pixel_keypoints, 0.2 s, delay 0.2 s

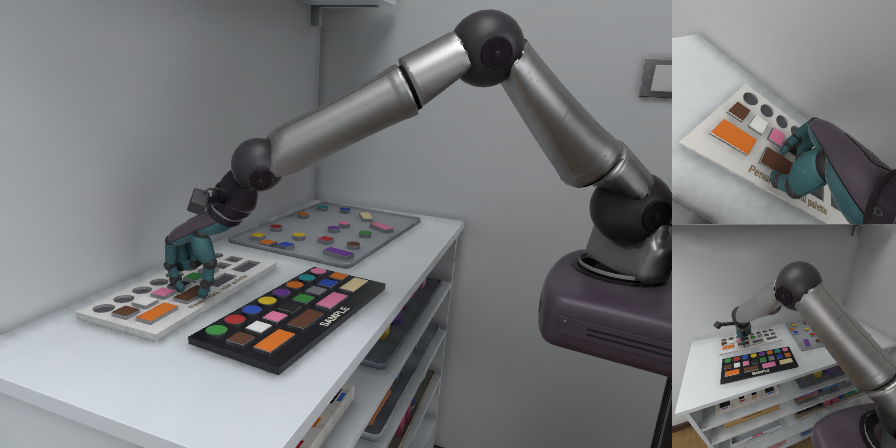R -231 101 848, -5 96 27, -91 -15 38, 17, tips 15 24 124, 15 68 125, 7 45 63, -10 42 57, -22 42 52. Base. Camera 362, 5 -96 -27

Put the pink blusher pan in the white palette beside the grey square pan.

R360462505372575503350568504t500497500i500503500m500499503r500499502l500500500 B500500500
